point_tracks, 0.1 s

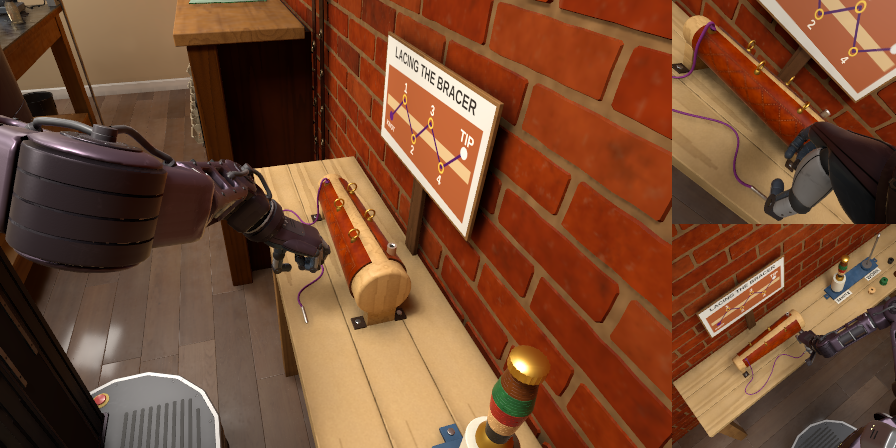R -57 75 697, -1 80 60, 97 -14 22, 17, tips 14 19 91, 14 60 92, 5 37 62, -9 34 55, -18 32 50. Base. Camera 568, 1 -80 -60
0: (297.1, 208.3, 0.625)
1: (288.8, 270.6, 0.693)
2: (311.0, 266.8, 0.701)
3: (0.014, 0.019, 0.091)
4: (0.014, 0.060, 0.092)
5: (0.005, 0.037, 0.062)
6: (-0.009, 0.034, 0.055)
7: (-0.018, 0.032, 0.050)
base: (0.000, 0.000, 0.000)

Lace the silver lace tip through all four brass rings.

0: (297.6, 233.4, 0.645)
1: (289.9, 291.5, 0.713)
2: (310.9, 287.7, 0.720)
3: (0.014, 0.017, 0.090)
4: (0.015, 0.056, 0.092)
5: (0.005, 0.037, 0.063)
6: (-0.009, 0.034, 0.056)
7: (-0.018, 0.033, 0.050)
